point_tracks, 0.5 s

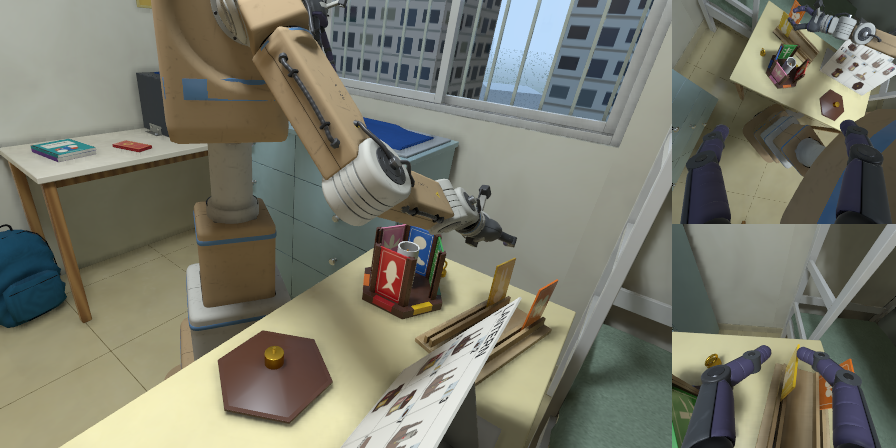R 366 37 882, 64 26 72, 70 20 -69, 29, tips 0 -23 146, 0 23 146. L -24 -414 976, 23 97 5, -21 10 -97, 126, tips 0 75 146, 0 -74 147. Base. Camera 597, 7 -89 -45
0: (475.3, 225.4, 0.795)
1: (484.5, 236.7, 0.899)
2: (505.7, 241.5, 0.865)
3: (0.000, -0.023, 0.146)
4: (0.000, 0.023, 0.146)
10: (314.5, 11.8, 0.969)
11: (318.2, 49.7, 0.905)
12: (332.0, 67.6, 1.047)
13: (0.000, 0.075, 0.146)
14: (0.000, -0.074, 0.147)
base: (0.000, 0.000, 0.000)

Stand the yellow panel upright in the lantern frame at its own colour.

0: (480.5, 235.5, 0.782)
1: (494.3, 246.7, 0.879)
2: (513.4, 256.4, 0.843)
3: (0.000, -0.024, 0.145)
4: (0.000, 0.022, 0.147)
